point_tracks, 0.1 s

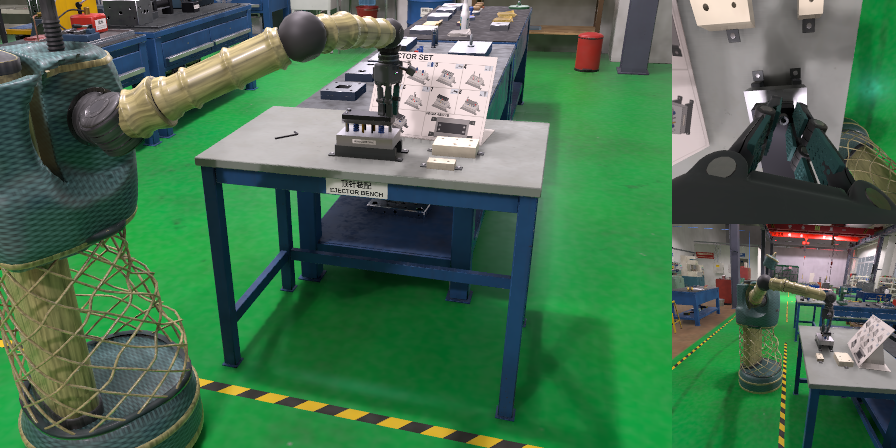R 163 -357 2046, 3 90 43, -62 35 -70, 18. Base. Camera 706, -3 -90 -42
0: (387.6, 69.9, 1.995)
1: (390.7, 107.1, 2.059)
2: (383.8, 109.9, 2.033)
base: (0.000, 0.000, 0.000)

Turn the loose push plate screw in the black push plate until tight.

0: (387.7, 67.4, 1.992)
1: (390.6, 104.8, 2.057)
2: (384.2, 107.6, 2.030)
